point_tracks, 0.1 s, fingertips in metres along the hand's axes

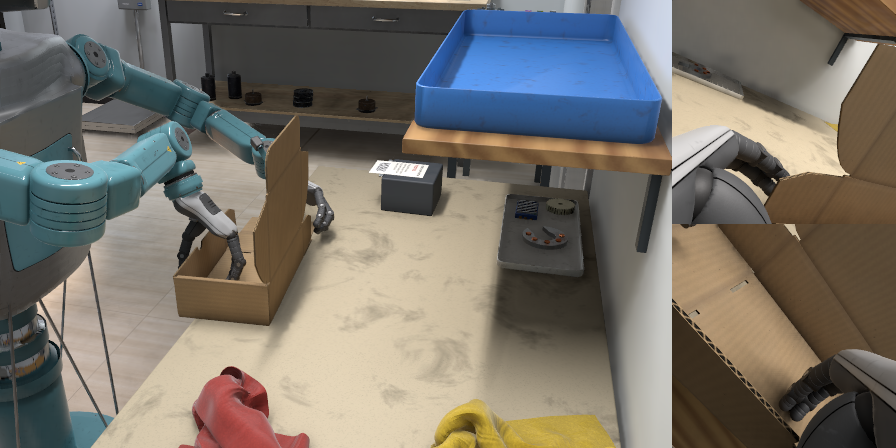R -221 80 1213, -22 94 28, 95 27 -15, 70, tips 15 4 124, 19 89 125, 4 89 126. L -76 -4 1350, -18 71 -68, -98 -8 18, 71, tips 15 -3 124, 21 -90 126, 4 -89 125. Base. Camera 621, -1 -90 -43
0: (218.4, 203.9, 1.179)
1: (181.9, 262.6, 1.219)
2: (230.5, 277.3, 1.206)
3 thumb: (0.015, 0.004, 0.124)
4 index: (0.019, 0.089, 0.125)
5 middle: (0.004, 0.089, 0.126)
10: (307.9, 179.2, 1.432)
11: (272.0, 219.2, 1.358)
12: (318.3, 222.9, 1.342)
13 thumb: (0.015, -0.003, 0.124)
14 index: (0.021, -0.090, 0.126)
15 middle: (0.004, -0.089, 0.125)
base: (0.000, 0.000, 0.000)

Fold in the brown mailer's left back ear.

0: (218.2, 211.2, 1.184)
1: (179.9, 268.3, 1.223)
2: (228.3, 284.3, 1.211)
3 thumb: (0.016, 0.005, 0.124)
4 index: (0.021, 0.091, 0.125)
5 middle: (0.004, 0.089, 0.125)
10: (308.3, 180.4, 1.431)
11: (272.3, 220.6, 1.357)
12: (319.0, 224.4, 1.341)
13 thumb: (0.015, -0.004, 0.124)
